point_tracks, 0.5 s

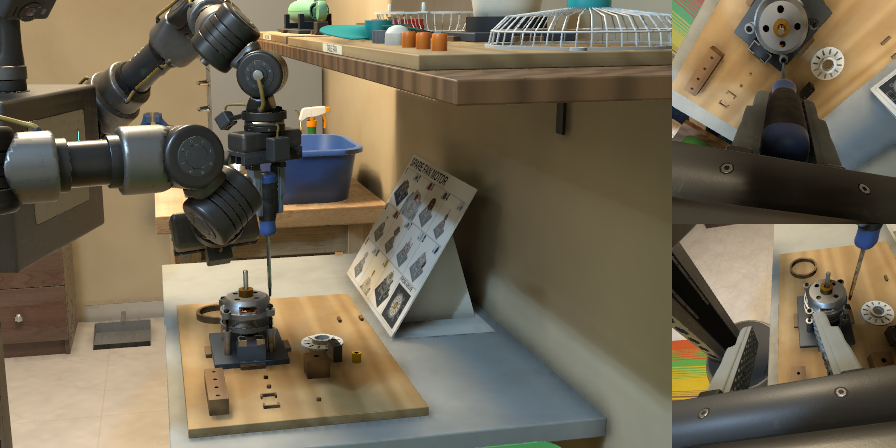R -182 33 1294, -22 27 94, 95 -15 27, 52. L -109 -28 1440, 2 98 22, 77 -15 62, 29. Base. Camera 558, -1 -97 -22
0: (214.9, 223.6, 1.182)
1: (181.5, 250.1, 1.285)
2: (231.6, 242.4, 1.304)
10: (263.7, 129.9, 1.414)
11: (278.6, 203.4, 1.455)
12: (253.5, 207.7, 1.425)
base: (0.000, 0.000, 0.000)

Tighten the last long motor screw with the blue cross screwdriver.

0: (214.9, 223.8, 1.182)
1: (181.5, 250.3, 1.284)
2: (231.7, 242.5, 1.304)
10: (264.6, 139.9, 1.416)
11: (272.0, 214.4, 1.448)
12: (261.3, 216.2, 1.436)
